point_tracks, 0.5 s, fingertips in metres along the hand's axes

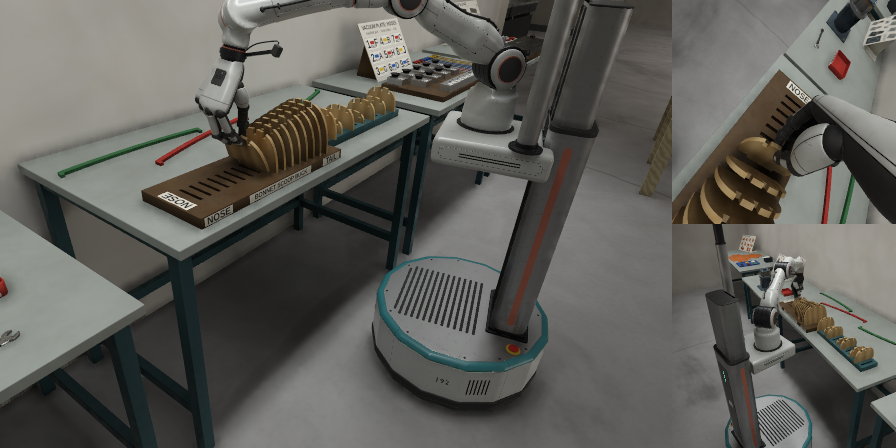R -257 -234 1220, 11 62 78, -55 69 -47, 3, tips 21 55 176, 34 78 178, 9 78 177, -14 60 80, -31 59 73. Base. Camera 1381, 6 -86 -51
0: (224.6, 97.2, 1.126)
1: (240.6, 132.2, 1.225)
2: (235.1, 137.3, 1.214)
3 thumb: (0.021, 0.055, 0.176)
4 index: (0.034, 0.078, 0.178)
5 middle: (0.009, 0.078, 0.177)
6 ring: (-0.014, 0.060, 0.080)
7 little: (-0.031, 0.059, 0.073)
base: (0.000, 0.000, 0.000)

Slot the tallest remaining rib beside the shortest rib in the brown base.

0: (229.7, 93.4, 1.134)
1: (241.5, 131.9, 1.226)
2: (236.3, 135.8, 1.215)
3 thumb: (0.022, 0.069, 0.172)
4 index: (0.032, 0.071, 0.175)
5 middle: (0.008, 0.071, 0.174)
6 ring: (-0.015, 0.061, 0.079)
7 little: (-0.030, 0.058, 0.073)
